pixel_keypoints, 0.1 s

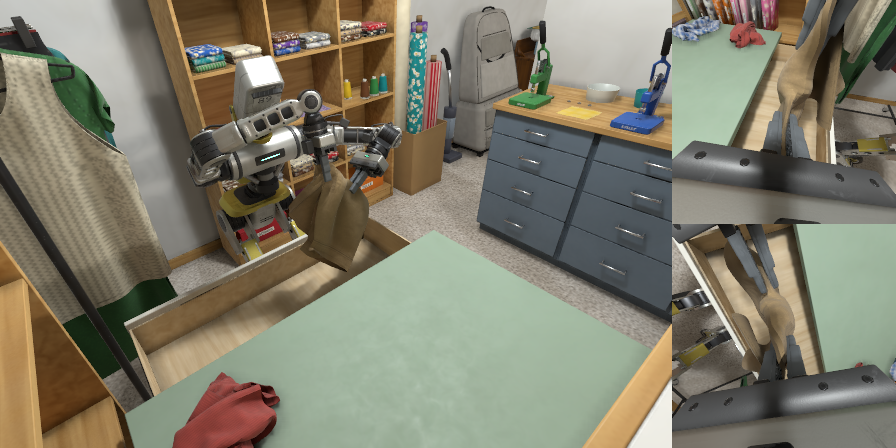R -29 -135 1065, 20 90 38, 51 24 -83, 8. L 47 -107 1129, -56 80 -20, -65 -27 71, 7. Base. Camera 1523, -7 -82 -57

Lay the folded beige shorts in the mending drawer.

R484364499485426495489428503 L536405504511448501516450507
